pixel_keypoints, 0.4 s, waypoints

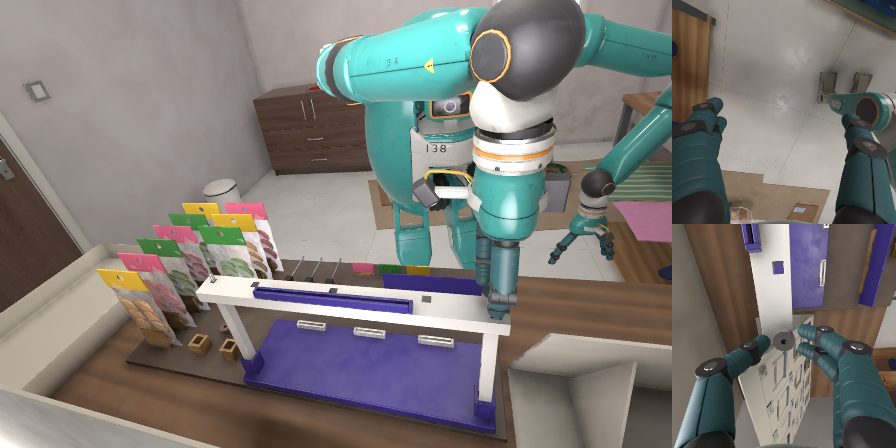R 172 70 364, 16 84 52, 31 -54 78, 30, tips 0 -24 145, 12 23 147, -12 23 147. L 706 95 980, 17 84 52, -98 14 11, 126, tips 0 75 145, 12 -74 147, -12 -74 147. Base. Camera 1298, -18 -84 -52

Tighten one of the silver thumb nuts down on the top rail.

R668447500667615509650578492t500507500i500493500m500493500 L750495500
